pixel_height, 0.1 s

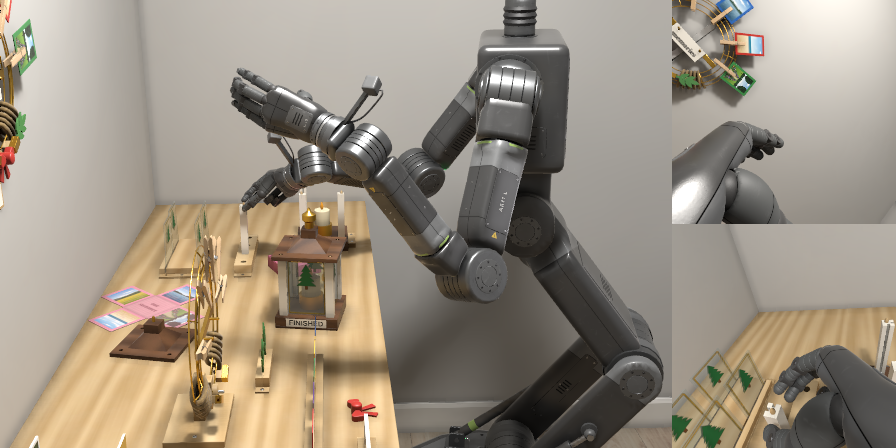R -213 606 1969, -75 66 -1, -2 0 100, 31, tips 15 24 124, 23 70 125, 6 70 126, -10 41 66, -22 39 59. L -114 260 1528, -36 -18 92, 85 36 40, 96, tips 15 12 123, 21 -106 124, 4 -106 125, -13 -107 122, -28 -104 102. Base. Camera 752, -1 32 95, 100 2 0

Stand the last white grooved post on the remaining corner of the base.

R244209130500501500495t500502500i500498500m500497499r500500499l500500499 L271085492500500500500
